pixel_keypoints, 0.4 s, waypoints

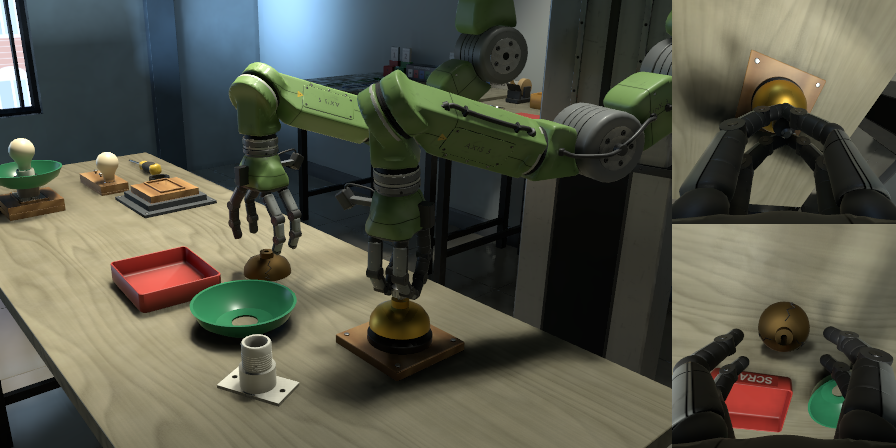R -126 21 1166, 0 94 33, 72 23 -66, 89, tips 19 -53 147, 18 52 147, -18 53 147, -18 -52 147. L 90 88 910, 8 90 43, 53 -40 74, 0, tips 20 1 146, 18 -5 146, -18 -1 144, -18 4 146. Base. Camera 480, 0 -94 -33

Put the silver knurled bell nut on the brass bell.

R425418500408506501450529498t500500500i500500500m500500500r500500500 L562477503567591501560600501t499494497i500511495m500508496r500490495 B501500500
